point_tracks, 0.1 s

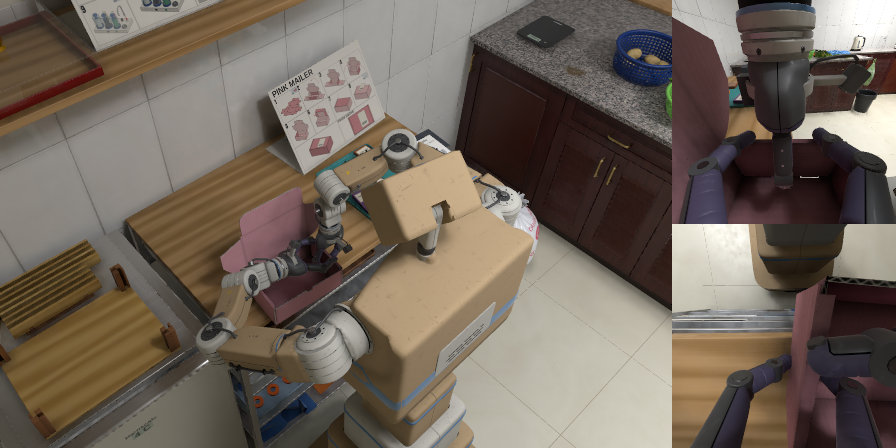R -19 109 1856, -1 67 74, -77 46 -43, 3, tips 0 3 144, 0 23 144. L -35 76 1796, 74 -27 61, 63 58 -51, 66, tips 0 41 146, 0 -41 146. Base. Camera 1484, 0 -67 -75
0: (328.6, 233.3, 1.767)
1: (331.5, 258.5, 1.861)
2: (325.3, 262.4, 1.851)
3: (0.000, 0.003, 0.144)
4: (0.000, 0.023, 0.144)
10: (289.1, 262.9, 1.723)
11: (332.1, 259.0, 1.774)
12: (313.2, 240.8, 1.818)
13: (0.000, 0.041, 0.146)
14: (0.000, -0.041, 0.146)
base: (0.000, 0.000, 0.000)

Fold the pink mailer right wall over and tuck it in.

0: (328.8, 233.4, 1.769)
1: (331.3, 258.9, 1.862)
2: (326.0, 262.2, 1.853)
3: (0.000, 0.012, 0.139)
4: (0.000, 0.013, 0.142)
10: (288.9, 264.6, 1.728)
11: (331.8, 260.7, 1.779)
12: (313.0, 242.5, 1.823)
14: (0.000, -0.040, 0.146)
